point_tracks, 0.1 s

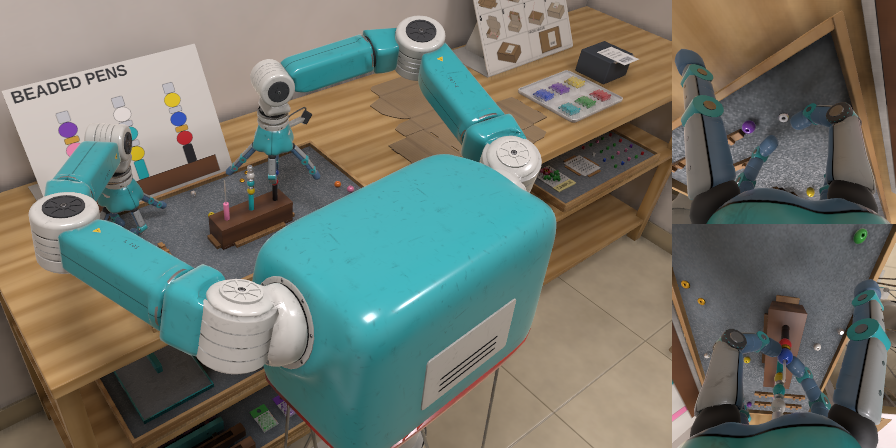R -127 -99 1342, -5 75 65, 0 65 -76, 12, tips 0 -13 111, 87 0 116, 0 12 111, -91 0 113. L -423 13 1328, -4 76 65, -79 -43 44, 23, tips 0 18 111, 93 0 111, 0 -18 111, -93 0 112. Base. Camera 930, 6 -76 -65
0: (272.2, 125.2, 1.264)
1: (273.7, 170.3, 1.355)
2: (272.5, 179.7, 1.330)
3: (0.000, -0.013, 0.111)
4: (0.087, 0.000, 0.116)
5: (0.000, 0.012, 0.111)
6: (-0.091, 0.000, 0.113)
10: (116.7, 182.1, 1.250)
11: (120.1, 224.6, 1.338)
12: (134.0, 233.8, 1.318)
13: (0.000, 0.018, 0.111)
14: (0.093, 0.000, 0.111)
15: (0.000, -0.018, 0.111)
16: (-0.093, 0.000, 0.112)
base: (0.000, 0.000, 0.000)

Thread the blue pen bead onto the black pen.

0: (272.2, 124.1, 1.262)
1: (273.7, 168.7, 1.355)
2: (272.4, 179.4, 1.327)
3: (0.000, -0.016, 0.111)
5: (0.000, 0.015, 0.111)
10: (116.8, 188.7, 1.259)
11: (120.2, 230.5, 1.347)
12: (133.9, 239.6, 1.328)
13: (0.000, 0.019, 0.111)
14: (0.097, 0.000, 0.107)
15: (0.000, -0.019, 0.111)
16: (-0.096, 0.000, 0.109)
